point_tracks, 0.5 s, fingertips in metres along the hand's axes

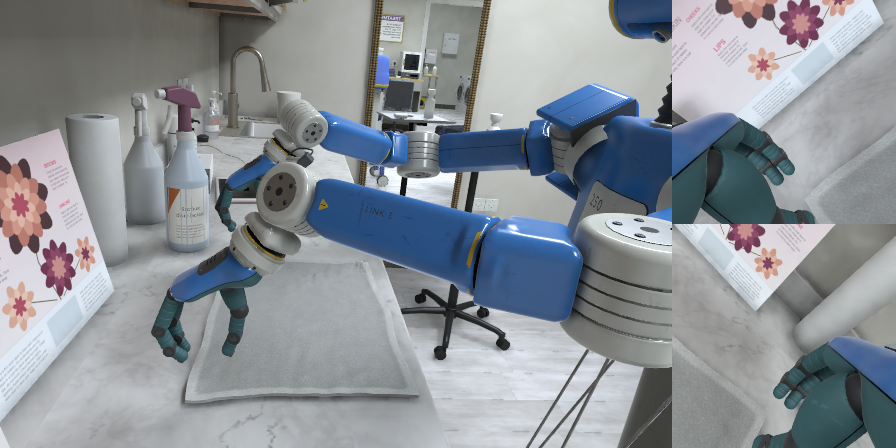R -174 0 965, -6 94 34, -99 -2 -13, 39, tips 15 20 124, 21 74 125, 4 73 125. L -160 149 611, -7 94 34, 99 3 13, 38, tips 15 -20 124, 21 -73 125, 4 -73 125. Base. Camera 1349, 8 -94 -34
0: (245.1, 162.2, 0.924)
1: (260.5, 223.3, 0.969)
2: (229.6, 222.8, 0.961)
3 thumb: (0.015, 0.020, 0.124)
4 index: (0.021, 0.074, 0.125)
5 middle: (0.004, 0.073, 0.125)
10: (202.9, 255.2, 0.570)
11: (228.7, 344.8, 0.615)
12: (180.2, 344.9, 0.608)
13 thumb: (0.015, -0.020, 0.124)
14 index: (0.021, -0.073, 0.125)
15 middle: (0.004, -0.073, 0.125)
base: (0.000, 0.000, 0.000)

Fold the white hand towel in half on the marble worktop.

0: (230.6, 172.8, 0.928)
1: (245.9, 233.3, 0.973)
2: (215.0, 232.6, 0.965)
3 thumb: (0.015, 0.019, 0.124)
5 middle: (0.004, 0.074, 0.125)
10: (203.0, 255.1, 0.570)
11: (228.9, 344.6, 0.615)
12: (180.4, 344.8, 0.608)
13 thumb: (0.016, -0.021, 0.124)
15 middle: (0.004, -0.073, 0.126)
